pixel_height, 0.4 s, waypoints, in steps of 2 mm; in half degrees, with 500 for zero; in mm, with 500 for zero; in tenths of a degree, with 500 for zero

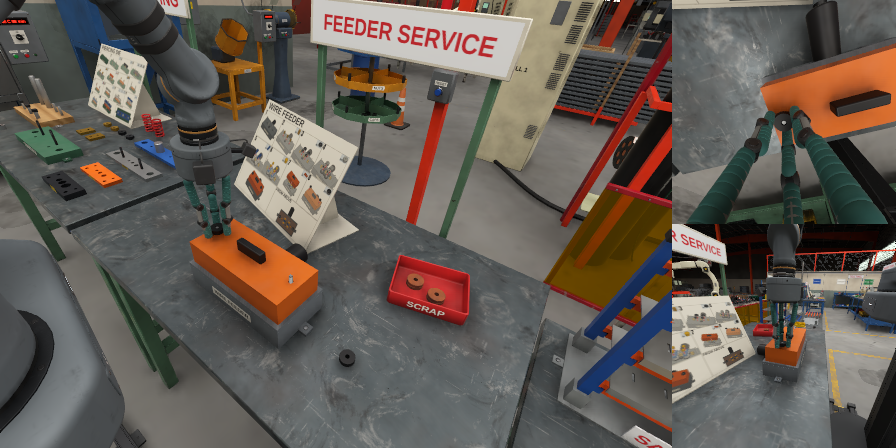R -225 433 546, 0 100 0, 98 0 -19, 28. Base. Camera 1385, 4 60 80, 100 -7 0

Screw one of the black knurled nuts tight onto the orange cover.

R216226476501392500512 B500500500
